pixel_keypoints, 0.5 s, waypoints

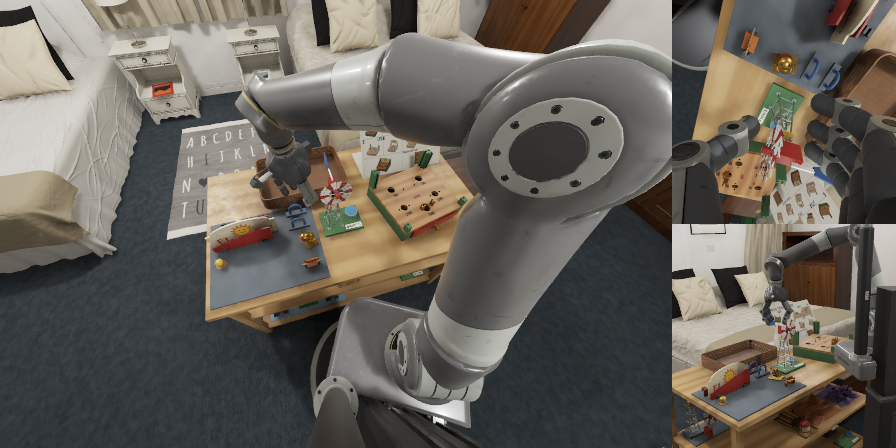R -104 -91 650, 7 42 91, -64 -67 36, 52, tips 0 -39 175, 30 36 178, 0 36 178, -30 36 178. Camera 837, 0 -53 -85

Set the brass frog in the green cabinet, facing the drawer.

R459478769473513732460489727t500500500i500500500m500500500r500500500
